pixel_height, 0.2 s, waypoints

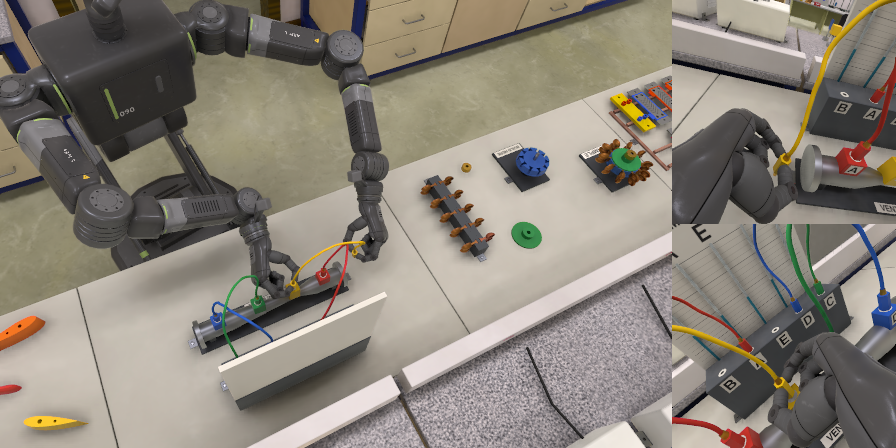R -19 1028 442, 83 42 -36, -40 0 -92, 2, tips 20 34 106, 20 57 107, 6 45 62, -10 43 55, -22 42 51. L 114 1054 539, -53 65 -55, -72 0 69, 2, tips 17 -35 105, 18 -59 108, 6 -45 62, -10 -43 56, -22 -42 51. Base. Camera 1120, 6 86 51, 100 -7 0

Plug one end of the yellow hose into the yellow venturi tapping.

R295288077501500501498t500516491i501486492m500500500r500500500l501499501 L352256065500500500498t501494497i501506497m500501500r500500500l500500500 B500500500
